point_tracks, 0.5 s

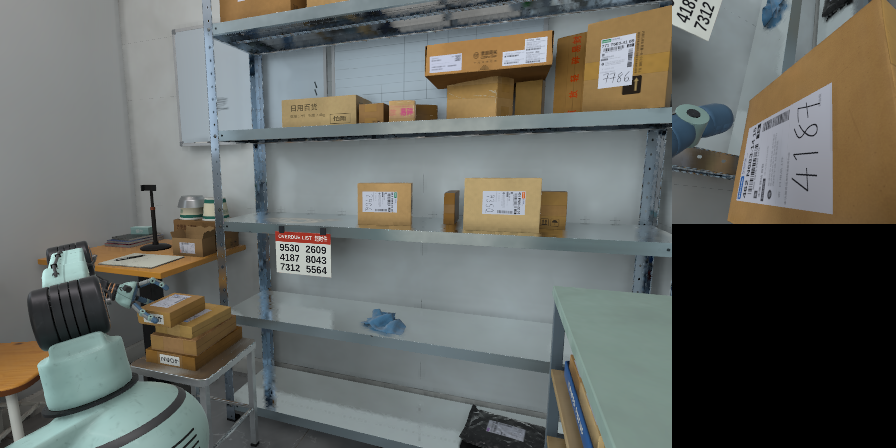R -629 276 1490, 91 24 33, -27 96 5, 140, tips 0 -45 145, 82 48 140, -81 47 141. Base. Camera 1169, -2 -99 -15
0: (125.3, 293.1, 1.450)
1: (166.7, 278.1, 1.485)
2: (155.7, 320.1, 1.494)
3: (0.000, -0.045, 0.145)
4: (0.082, 0.048, 0.140)
5: (-0.081, 0.047, 0.141)
base: (0.000, 0.000, 0.000)

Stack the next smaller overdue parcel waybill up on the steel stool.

0: (141.5, 286.4, 1.469)
1: (181.3, 274.3, 1.506)
2: (171.7, 310.6, 1.514)
4: (0.074, 0.041, 0.146)
5: (-0.076, 0.043, 0.145)
